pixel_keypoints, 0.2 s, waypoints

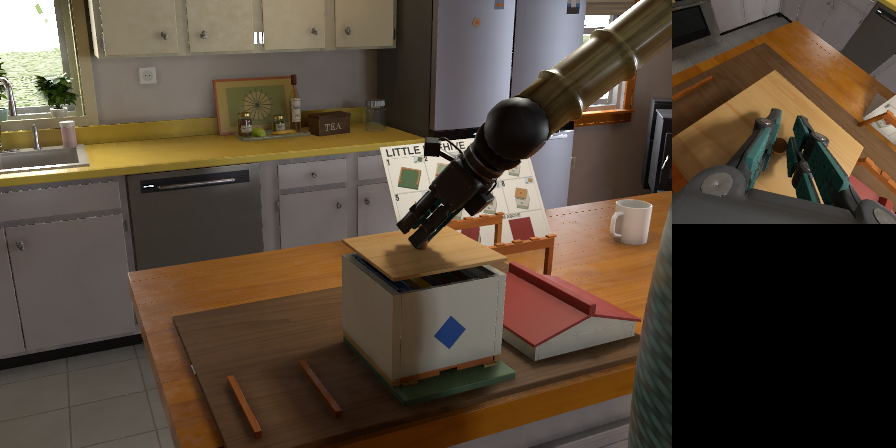R 133 5 1059, -52 60 61, 61 -25 75, 19. Base. Camera 567, -1 -95 -30

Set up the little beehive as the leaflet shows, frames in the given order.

R627447506576520509585513502 B500500500
